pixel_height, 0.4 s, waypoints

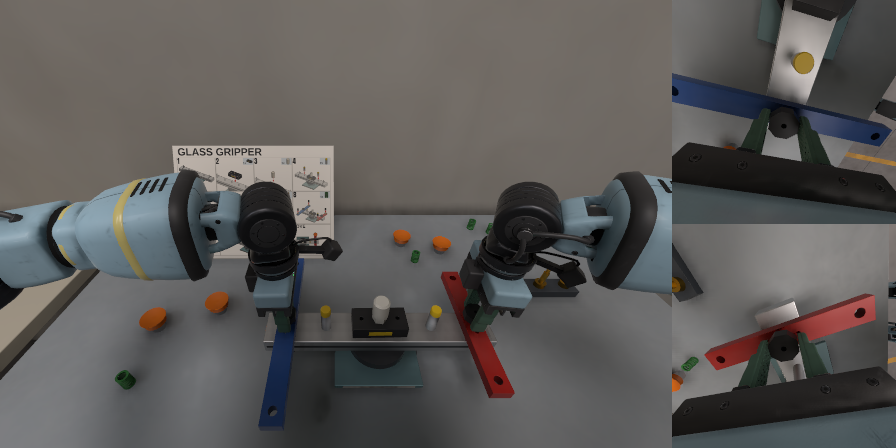R 241 412 283, 0 100 0, -13 0 -99, 36. L -87 413 282, 0 100 0, 2 0 -100, 36. Base. Camera 538, 0 61 79, 100 0 0

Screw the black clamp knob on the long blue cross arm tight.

R475313124499605500464 L285313123500597500464 B500500500
